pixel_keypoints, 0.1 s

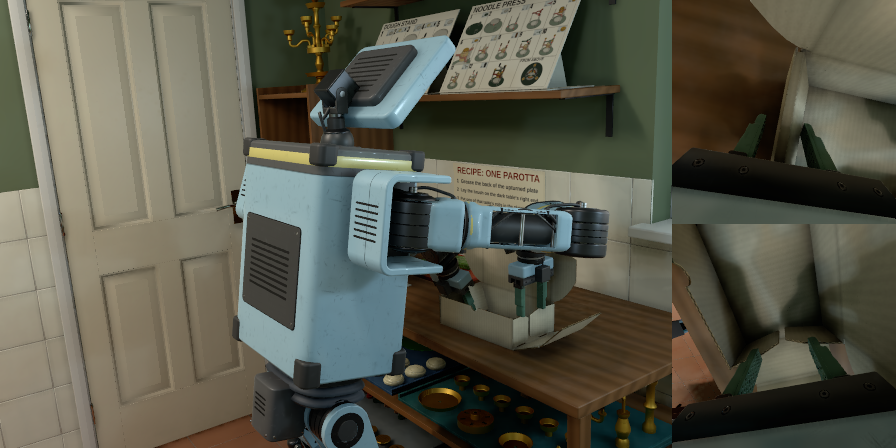R 479 205 1554, 7 97 23, 83 -19 53, 65. L 353 225 1751, 42 80 43, 56 14 -81, 49. Base. Camera 650, -7 -97 -21

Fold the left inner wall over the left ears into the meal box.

R693560501680636499706623501 L611571500633623504619617497 B500500500
